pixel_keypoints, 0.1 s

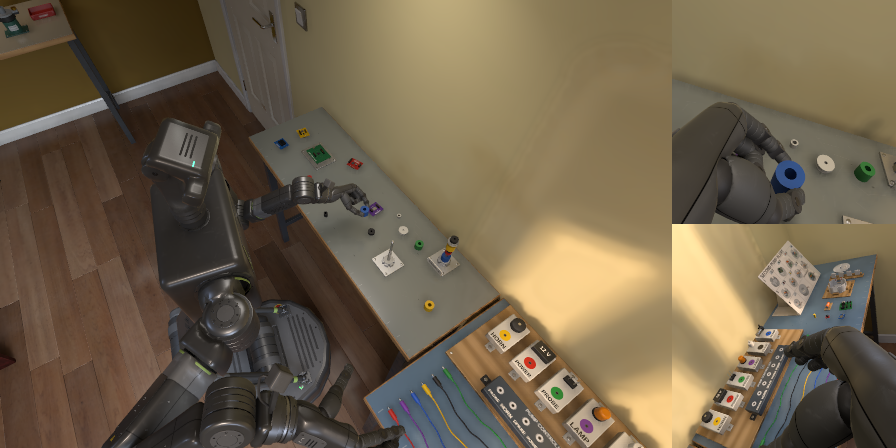R 56 282 584, 65 -15 74, 62 67 -41, 96, tips 15 -12 123, 21 106 124, 4 106 125, -13 107 122, -28 104 102. L 93 -49 1224, 68 68 29, -51 71 -48, 12, tips 15 -28 124, 15 -65 125, 7 -45 63, -10 -43 56, -22 -42 51. Base. Camera 1962, -1 -56 -83

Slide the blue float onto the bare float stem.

R483830500 L513443462533488462537482457t501489497i501511497m500500500r500500500l500500500 B500500500
